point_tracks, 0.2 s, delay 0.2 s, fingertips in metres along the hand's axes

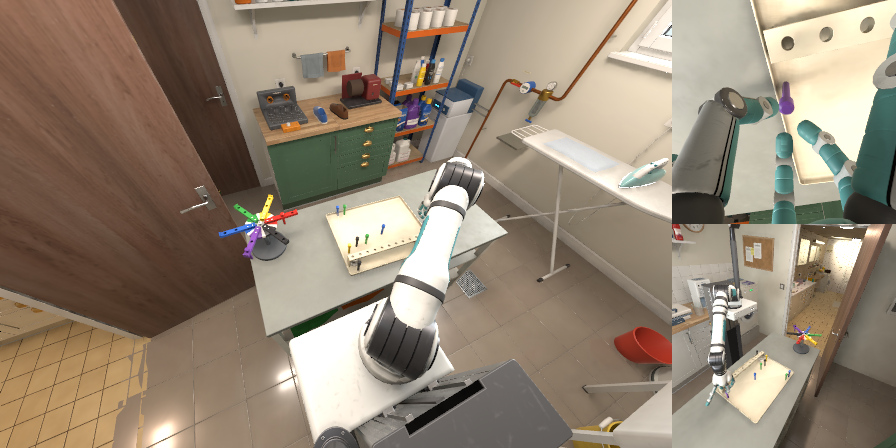R 445 -34 1084, 0 63 78, -68 -57 46, 27, tips 0 -22 146, 113 -37 129, 13 18 147, -12 17 147, -112 -36 130. Base. Camera 933, 0 -63 -78
0: (435.5, 198.3, 0.991)
1: (431.2, 218.8, 1.073)
2: (422.7, 213.4, 1.095)
3 thumb: (0.000, -0.022, 0.146)
4 index: (0.113, -0.037, 0.129)
5 middle: (0.013, 0.018, 0.147)
6 ring: (-0.012, 0.017, 0.147)
7 little: (-0.112, -0.036, 0.130)
base: (0.000, 0.000, 0.000)

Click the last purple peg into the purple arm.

0: (435.0, 198.1, 0.991)
1: (430.7, 218.6, 1.073)
2: (422.3, 213.2, 1.095)
4 index: (0.113, -0.036, 0.129)
7 little: (-0.113, -0.037, 0.129)
